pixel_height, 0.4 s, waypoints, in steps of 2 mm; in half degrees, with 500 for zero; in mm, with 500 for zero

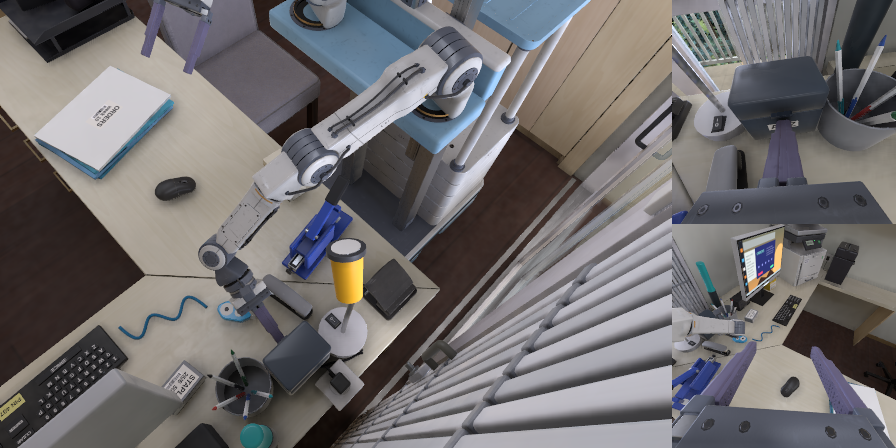R -290 636 667, -34 57 -74, -92 -5 38, 80. L -78 1037 227, 54 57 -62, -76 0 -65, 0. Camera 1855, 5 89 45, 100 -5 0

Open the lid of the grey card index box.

R167058609 L279335428500500500500
